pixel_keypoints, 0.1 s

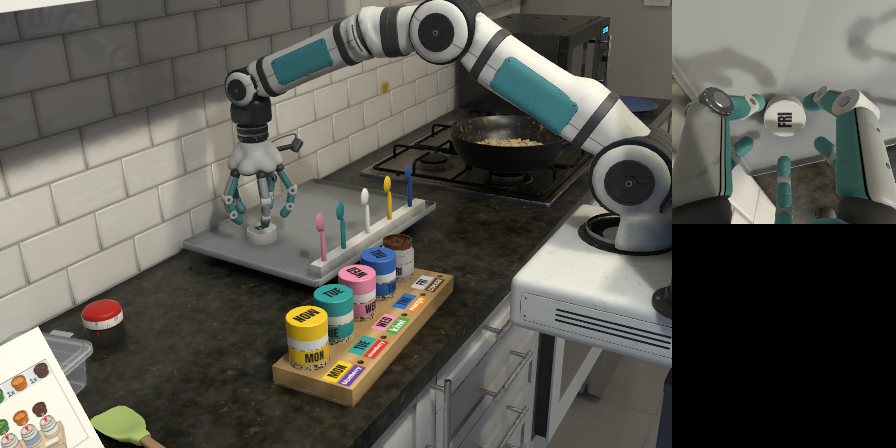R -152 -25 1457, 4 92 38, -30 38 -88, 79, tips 0 -47 146, 45 -15 146, 28 39 146, -28 38 146, -45 -15 146. Base. Camera 616, -4 -92 -38

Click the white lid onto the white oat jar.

R418402502432475501414501504t500502500i498501500m499498500r502498500l502500500 B500500500
